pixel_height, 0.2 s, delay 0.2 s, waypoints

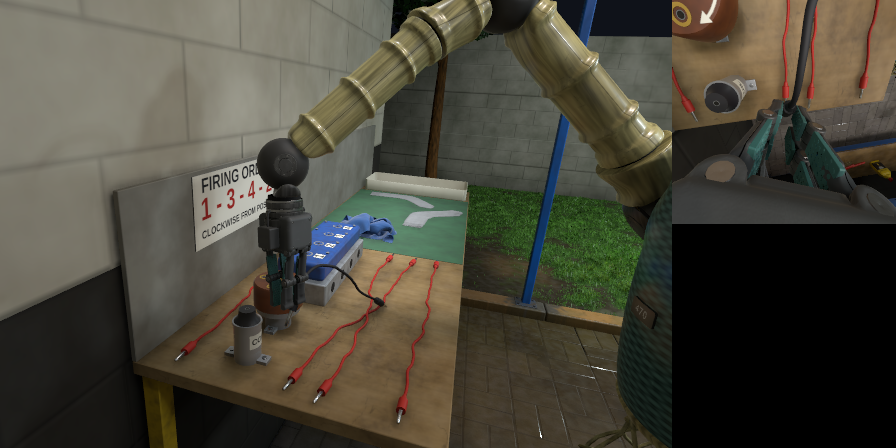R -68 350 663, 6 99 -12, 75 -13 -65, 15. Camera 520, 2 31 95, 100 -5 0

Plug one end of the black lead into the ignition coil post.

R254279188534512476485
